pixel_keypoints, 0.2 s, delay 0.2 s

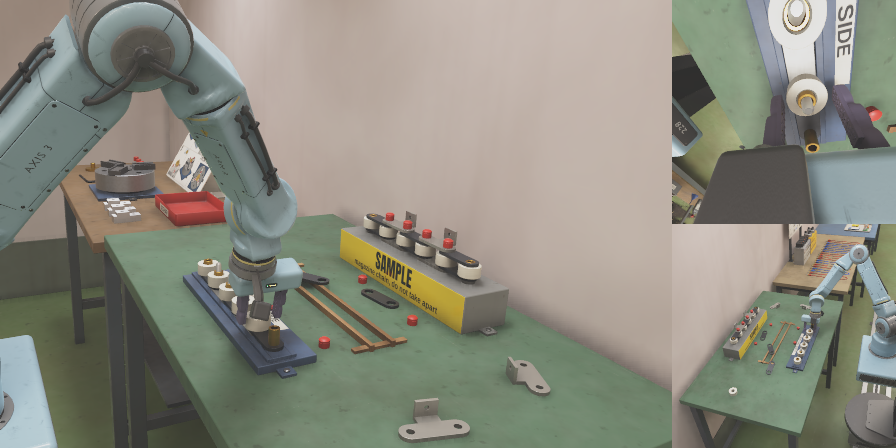R -140 140 945, -19 85 50, 88 -9 48, 48. Base. Camera 454, 5 -96 -28

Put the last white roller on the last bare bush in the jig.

R418493485 B500500500
